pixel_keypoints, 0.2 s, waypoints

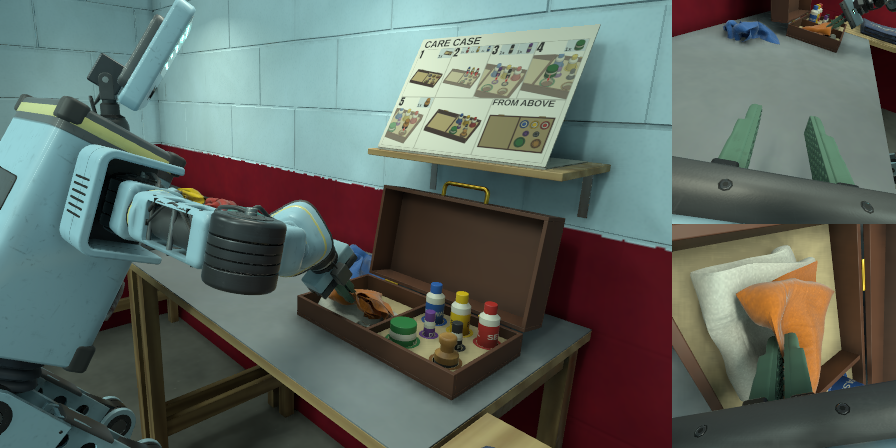R 31 154 1044, 45 65 61, 60 -73 34, 3. L -481 -45 1529, 82 38 -42, -52 21 -83, 41. Base. Camera 477, 3 -97 -25

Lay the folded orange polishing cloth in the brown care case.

R487558503509614502513605500 L323457500 B500500500
